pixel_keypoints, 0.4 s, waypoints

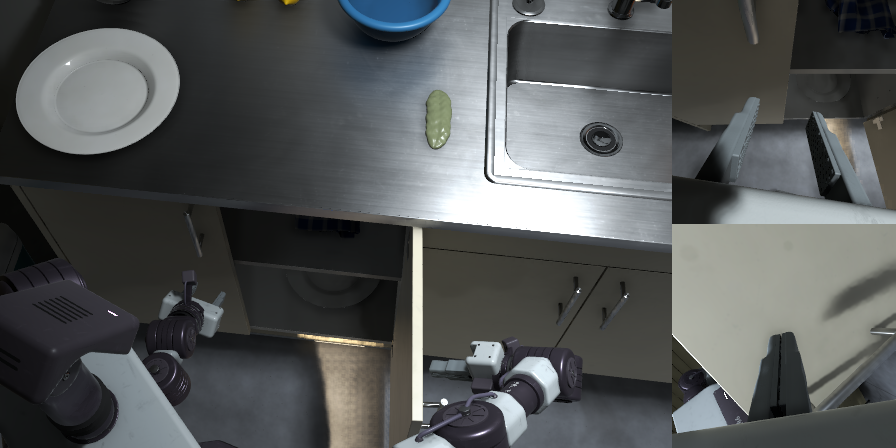R 161 251 1369, -86 3 51, 36 74 57, 0. L -261 139 1608, 13 -29 95, 94 34 -3, 50. Camera 2112, 0 -50 -87

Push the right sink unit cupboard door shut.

R623720517553703502556716506 L329645487364620489331601488
